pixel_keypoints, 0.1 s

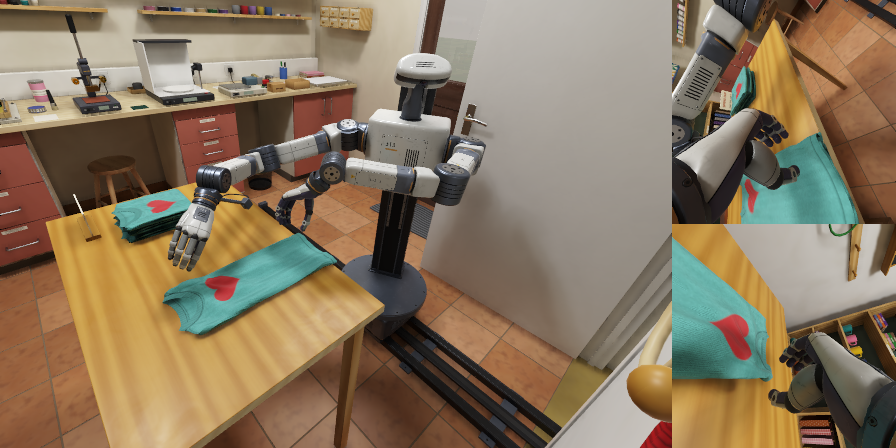R -371 91 818, -44 88 19, 28 34 -90, 46, tips 15 16 124, 21 77 125, 4 77 125, -12 78 122, -28 80 109. L -124 -1 988, -20 95 26, 82 31 -49, 46, tips 15 -16 124, 21 -78 125, 4 -77 125, -13 -78 122, -27 -80 110. Base. Camera 625, 5 -83 -55

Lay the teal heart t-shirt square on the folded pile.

R375487502362540514357559505t500499500i500500500m500500500r500500500l500500500 L466443484471506489451495488t500500500i500500500m500500500r500500500l500500500 B500500500
